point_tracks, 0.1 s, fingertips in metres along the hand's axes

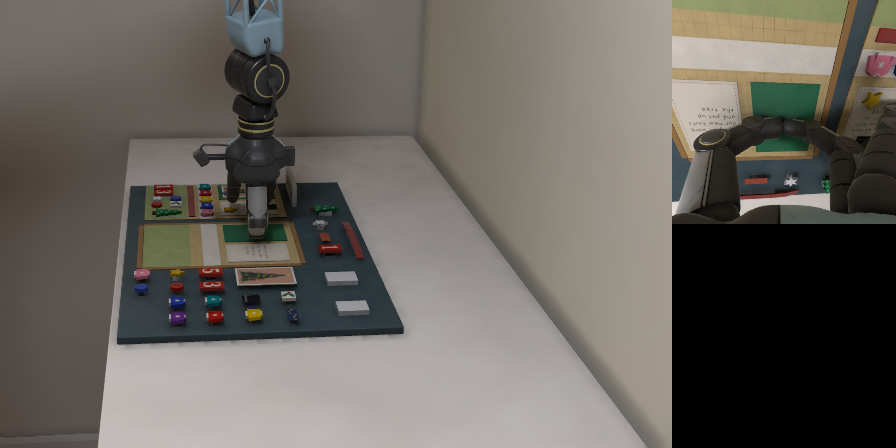R -139 11 1911, -4 91 41, -14 -42 90, 0, tips 0 -12 157, 30 124 158, 0 8 160, -30 121 160. Camera 1542, 3 -94 -34
0: (254.5, 164.1, 1.861)
1: (254.0, 232.1, 1.902)
2: (253.1, 227.2, 1.920)
3 thumb: (0.000, -0.012, 0.157)
4 index: (0.030, 0.124, 0.158)
5 middle: (0.000, 0.008, 0.160)
6 ring: (-0.030, 0.121, 0.160)

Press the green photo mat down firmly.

0: (254.5, 170.3, 1.865)
1: (254.0, 237.9, 1.906)
2: (253.1, 233.0, 1.923)
3 thumb: (0.000, -0.012, 0.158)
4 index: (0.030, 0.122, 0.159)
5 middle: (0.000, 0.005, 0.159)
6 ring: (-0.030, 0.123, 0.158)
